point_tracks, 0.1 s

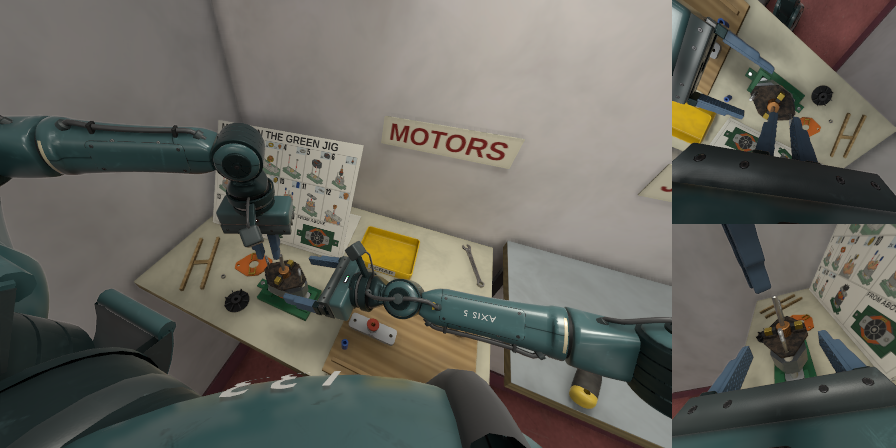R -67 113 531, -87 -5 49, 41 -63 66, 92. L -129 53 490, 0 71 70, -100 -2 1, 19. Base. Head 24 44. Camera 553, 0 -72 -69
0: (355.4, 288.0, 0.471)
1: (288.2, 300.1, 0.494)
2: (315.2, 258.2, 0.568)
10: (253.6, 202.6, 0.405)
11: (257.2, 250.7, 0.490)
12: (277.5, 251.1, 0.489)
base: (0.000, 0.000, 0.000)
head: (0.421, 0.767)

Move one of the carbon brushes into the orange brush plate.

0: (340.9, 284.9, 0.487)
1: (276.5, 296.7, 0.510)
2: (304.4, 256.4, 0.584)
10: (261.2, 219.4, 0.420)
11: (264.4, 261.7, 0.507)
12: (282.1, 267.0, 0.498)
head: (0.420, 0.766)
